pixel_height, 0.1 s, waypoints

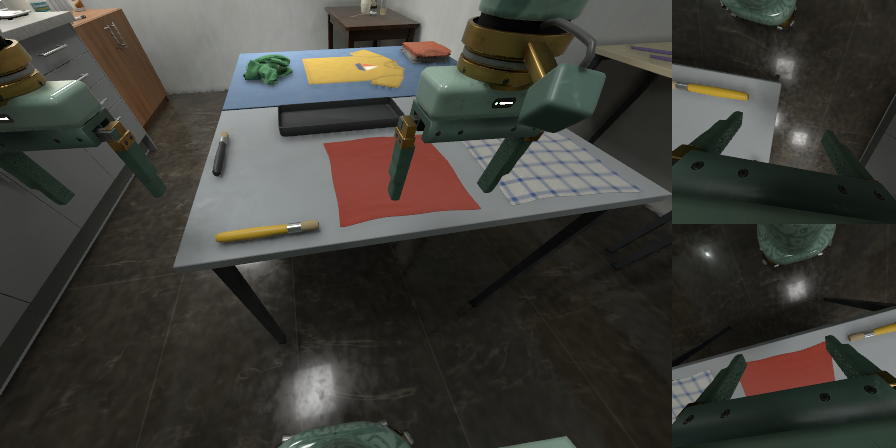R 133 185 213, 0 100 0, -99 0 -12, 110. L -302 203 223, 0 100 0, -99 0 -12, 110. Base. Camera 348, 0 78 63, 100 0 0

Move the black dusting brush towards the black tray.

R442184162500500500500 L109189145500500500500 B511485501
